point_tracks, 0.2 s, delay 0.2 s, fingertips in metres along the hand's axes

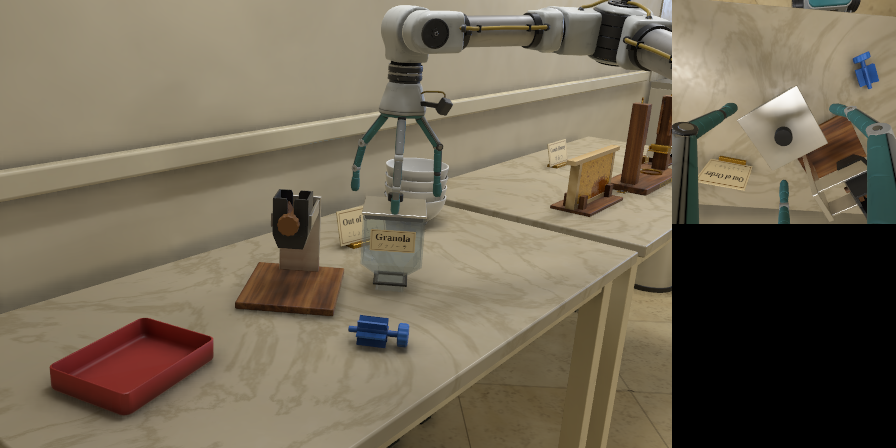R 110 -53 1332, -5 95 31, -91 9 -40, 159, tips 0 -85 199, 72 42 200, -77 45 200. Base. Camera 526, 4 -95 -30
0: (400.2, 128.0, 1.296)
1: (437.7, 190.2, 1.368)
2: (350.8, 197.1, 1.296)
3 thumb: (0.000, -0.085, 0.199)
4 index: (0.072, 0.042, 0.200)
5 middle: (-0.077, 0.045, 0.200)
base: (0.000, 0.000, 0.000)

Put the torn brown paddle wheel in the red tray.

0: (401.2, 111.9, 1.287)
1: (439.3, 175.2, 1.359)
2: (351.5, 181.7, 1.287)
3 thumb: (0.000, -0.087, 0.199)
4 index: (0.075, 0.043, 0.199)
5 middle: (-0.075, 0.043, 0.200)
